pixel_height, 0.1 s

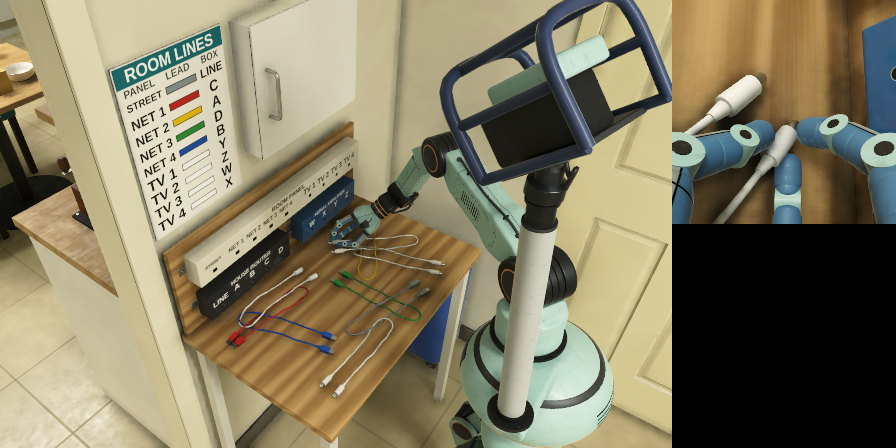R 0 1182 1326, -78 60 -18, -46 -35 82, 17, tips 0 -15 146, 15 9 147, -13 10 147. Base. Camera 1200, 0 64 76, 100 1 0

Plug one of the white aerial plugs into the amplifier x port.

R337240014500500500483t500513497i494496500m509491494 B500500500
